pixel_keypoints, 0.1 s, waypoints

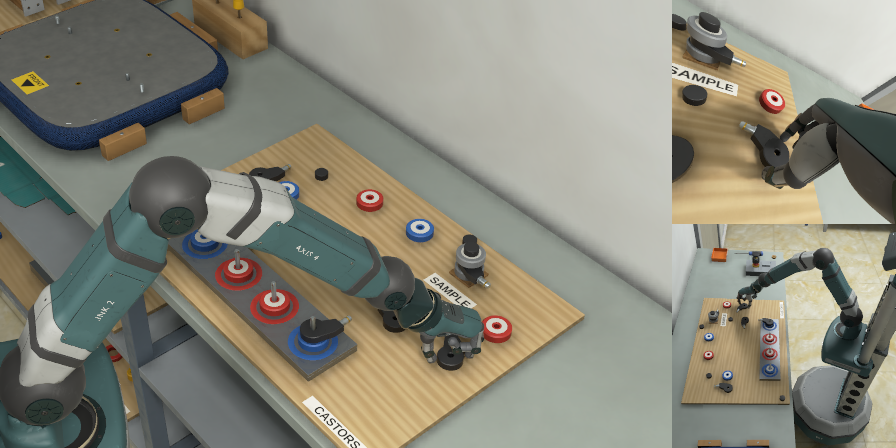R 180 202 1639, -1 68 73, 99 -10 11, 28, tips 15 17 124, 15 76 125, 6 44 75. Base. Camera 1264, 0 -75 -66

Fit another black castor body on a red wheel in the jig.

R621622501600695501627691501t500503500i500496500m500500499 B500500500
